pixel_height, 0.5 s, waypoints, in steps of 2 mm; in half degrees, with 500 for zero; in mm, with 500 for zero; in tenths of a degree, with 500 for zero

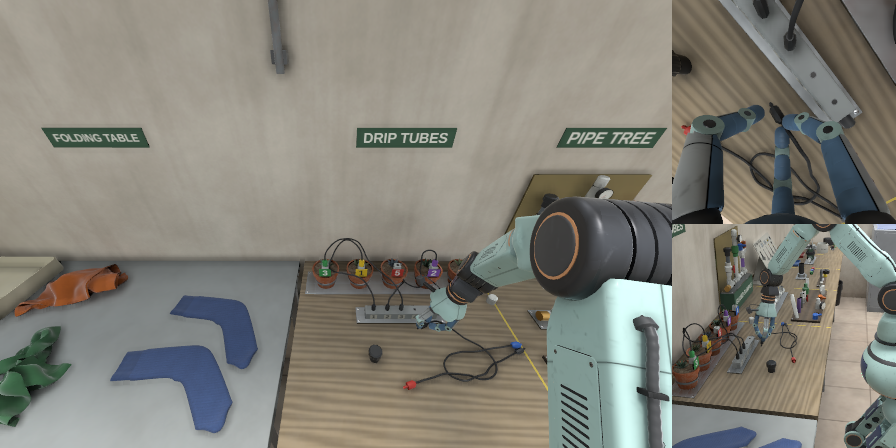R 279 664 436, -21 97 12, 93 16 32, 19, tips 0 -34 147, 8 2 145, -9 3 146. Base. Camera 1550, 0 58 82, 100 0 0

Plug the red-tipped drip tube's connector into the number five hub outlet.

R431318450518471476484i495499498m507499497 B499500500
